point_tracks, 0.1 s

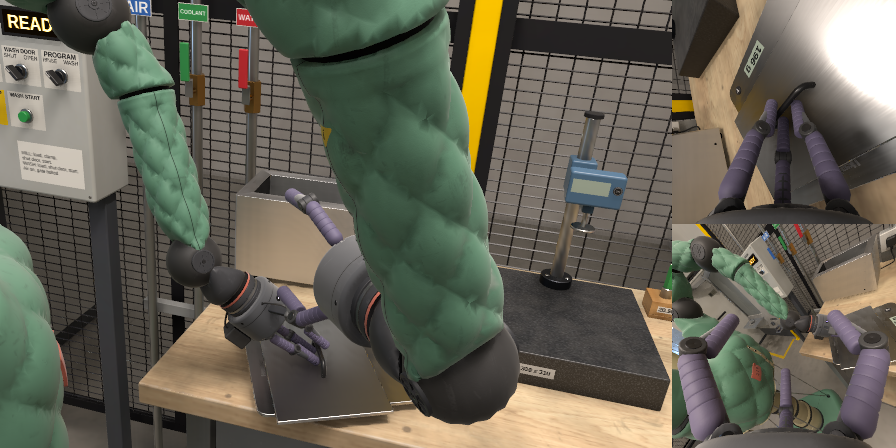R -23 19 620, -43 -31 85, 90 -4 44, 102. L -34 197 970, 67 60 43, -14 67 -73, 20. Camera 1497, 7 -92 -38
0: (369.9, 289.4, 0.518)
1: (254.2, 244.9, 0.593)
2: (365.6, 238.5, 0.647)
10: (257.6, 307.0, 0.919)
11: (311.3, 359.3, 0.956)
12: (315.4, 338.4, 0.985)

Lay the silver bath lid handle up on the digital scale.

0: (370.2, 289.3, 0.518)
1: (254.5, 244.9, 0.593)
2: (365.9, 238.4, 0.647)
10: (257.5, 306.7, 0.919)
11: (310.8, 361.4, 0.952)
12: (315.8, 336.1, 0.988)
